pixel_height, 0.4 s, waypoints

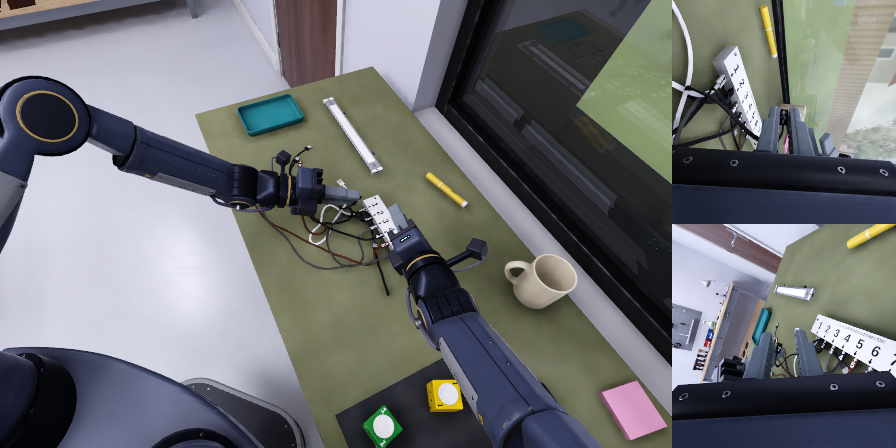R 135 565 381, -18 28 94, 56 82 -13, 24. L 51 604 452, 97 22 7, 22 -97 -7, 9. Camera 702, 2 84 54, 100 -3 0

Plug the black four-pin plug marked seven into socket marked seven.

R418238147481488446500 L347205055536519536491
